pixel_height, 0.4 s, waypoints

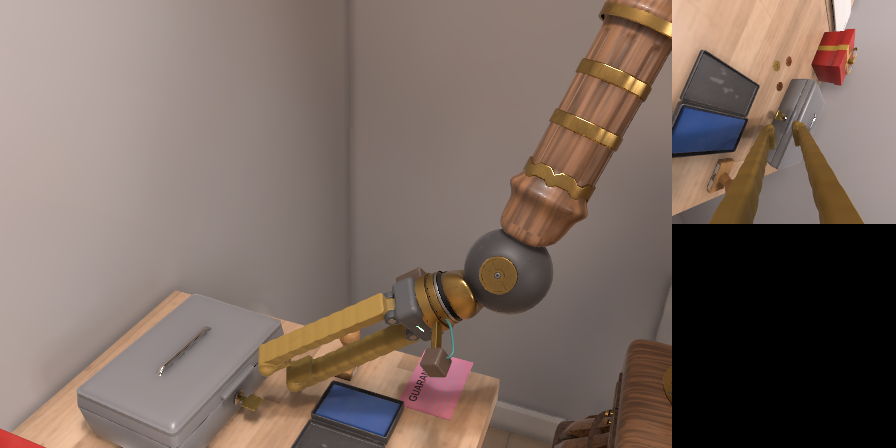R -74 584 672, -81 56 17, -59 -76 -28, 34. Camera 671, -1 48 87, 100 2 0

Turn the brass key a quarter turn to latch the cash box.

R291373078532455493500
